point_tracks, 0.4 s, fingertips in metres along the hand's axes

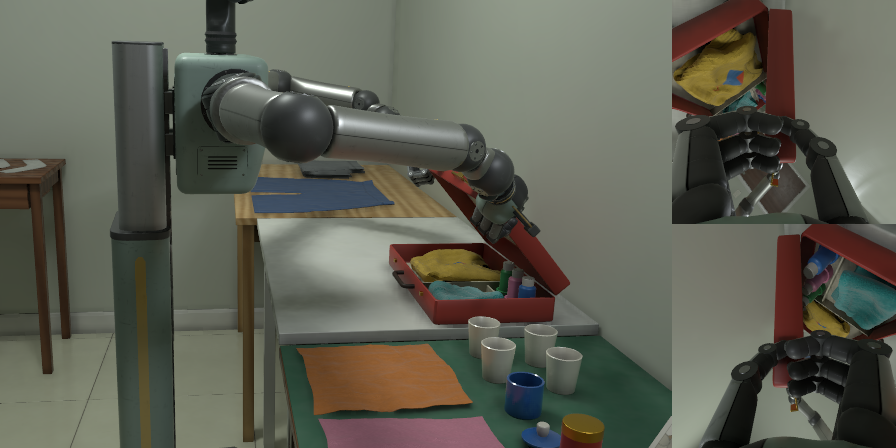R 332 -18 1409, 36 28 89, -72 69 7, 0, tips 0 0 145, 23 11 108, 0 11 108, -23 11 108. L 265 -125 1845, 56 63 -54, 73 -68 -5, 0, tips 0 0 145, 23 -11 108, 0 -12 108, -23 -11 108. Base. Camera 1312, 3 -97 -24
0: (500.1, 193.4, 1.302)
1: (514.0, 209.8, 1.408)
2: (506.2, 217.1, 1.409)
3 thumb: (0.000, 0.000, 0.145)
4 index: (0.023, 0.011, 0.108)
5 middle: (0.000, 0.011, 0.108)
6 ring: (-0.023, 0.011, 0.108)
10: (412.0, 144.6, 1.909)
11: (444.7, 169.8, 1.844)
12: (438.7, 175.3, 1.845)
13 thumb: (0.000, 0.000, 0.145)
14 index: (0.023, -0.011, 0.108)
15 middle: (0.000, -0.012, 0.108)
16 ring: (-0.023, -0.011, 0.108)
base: (0.000, 0.000, 0.000)

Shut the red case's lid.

0: (491.9, 197.7, 1.307)
1: (505.1, 214.5, 1.414)
2: (497.2, 221.5, 1.415)
3 thumb: (0.000, -0.005, 0.148)
5 middle: (0.000, 0.012, 0.108)
10: (407.1, 148.4, 1.906)
11: (439.1, 174.3, 1.841)
12: (433.1, 179.7, 1.842)
13 thumb: (0.000, 0.003, 0.146)
14 index: (0.023, -0.011, 0.109)
15 middle: (0.000, -0.011, 0.108)
16 ring: (-0.023, -0.012, 0.108)
